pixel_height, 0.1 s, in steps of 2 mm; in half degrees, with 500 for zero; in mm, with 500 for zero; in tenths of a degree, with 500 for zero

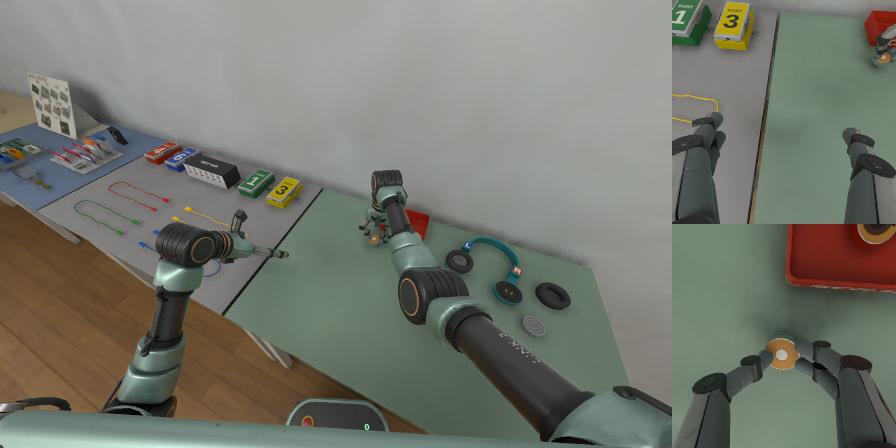R 137 617 497, 0 100 0, 95 0 -30, 23, tips 0 -20 144, 12 19 146, -12 20 146. L -209 510 380, 24 78 57, 92 0 -39, 126, tips 0 75 145, 12 -74 147, -12 -74 147. Base. Camera 1461, 0 74 67, 100 0 0

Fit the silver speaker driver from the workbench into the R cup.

R382231440505500500485t500523490i500484494m500484494 L260245475500500500500t500500500 B500500500
